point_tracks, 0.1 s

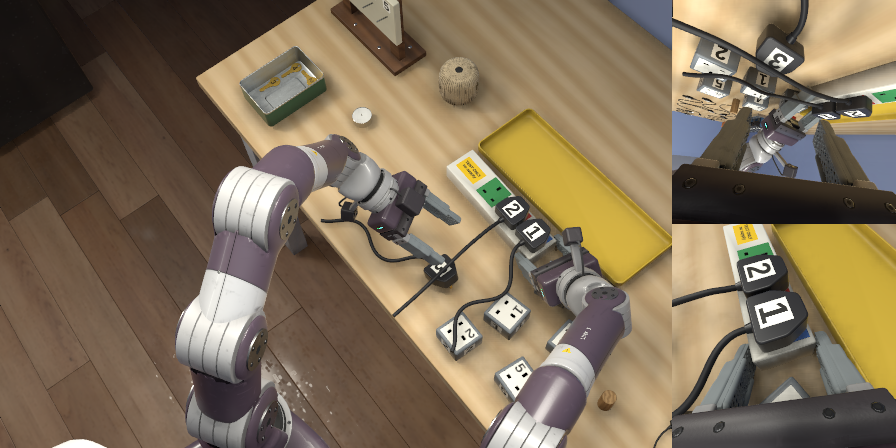R 347 49 1364, -19 -36 91, 91 -42 3, 63. L 171 23 1296, 77 53 35, 40 -83 38, 66. Camera 1293, -12 -45 -88
0: (572.9, 282.4, 1.254)
1: (518.0, 262.6, 1.363)
2: (562.5, 241.9, 1.365)
10: (385.0, 196.7, 1.254)
11: (450.5, 215.0, 1.312)
12: (431.8, 259.9, 1.279)

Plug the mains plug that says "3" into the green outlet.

0: (572.0, 282.8, 1.258)
1: (518.4, 263.2, 1.367)
2: (561.1, 243.3, 1.369)
10: (386.1, 182.5, 1.276)
11: (448.8, 217.8, 1.321)
12: (415.6, 255.1, 1.298)
